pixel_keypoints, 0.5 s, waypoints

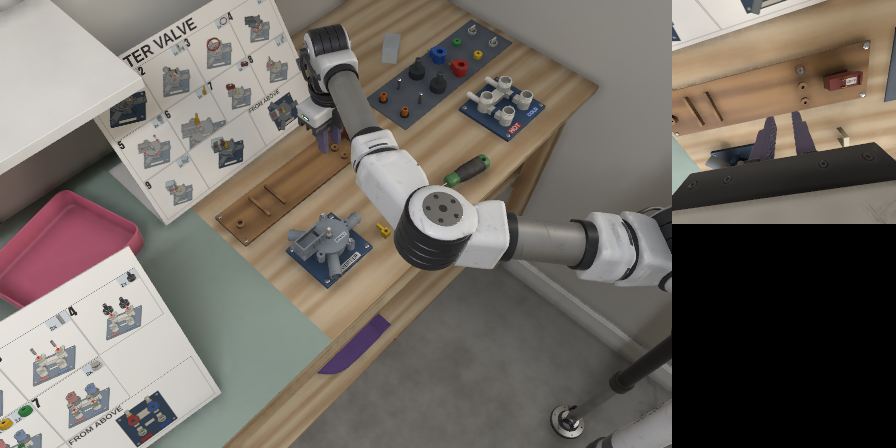R -12 -158 1117, 1 56 83, 71 -59 39, 23. Base. Camera 931, 0 -55 -84

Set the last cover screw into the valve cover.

R486290559479366554495347555
